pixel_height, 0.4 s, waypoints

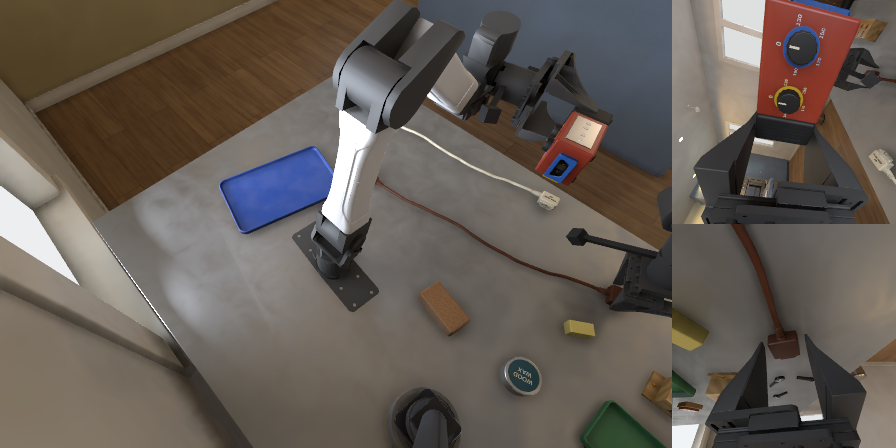R 504 613 234, 26 95 -14, 48 0 88, 52. L 368 387 417, 80 -2 -60, -3 100 -7, 61. Camera 631, 0 85 53, 100 0 0

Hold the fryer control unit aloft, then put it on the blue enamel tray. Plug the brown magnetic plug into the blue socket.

R618293017500501500473 L576125243500500499490
